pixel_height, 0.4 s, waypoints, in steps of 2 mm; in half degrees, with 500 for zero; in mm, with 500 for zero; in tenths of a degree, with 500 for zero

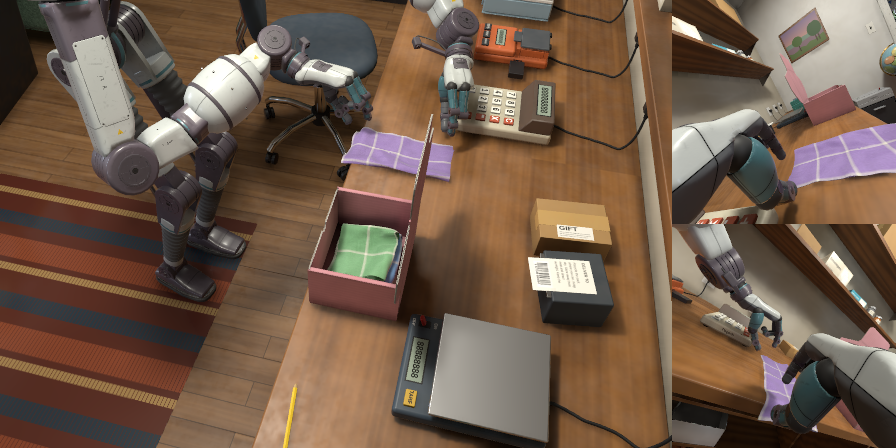R 51 947 1189, 45 85 -27, 73 -53 -43, 24, tips 21 27 153, 22 89 155, 9 54 93. L 270 941 1142, -8 84 -53, -8 53 84, 24, tips 21 -27 153, 22 -89 155, 9 -54 93. Base. Camera 1743, 0 75 66, 100 0 0

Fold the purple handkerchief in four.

R347137396511469488506t500496500i500504500m500500500 L425104427497459503505t500503500i500497500m500501500 B500500500
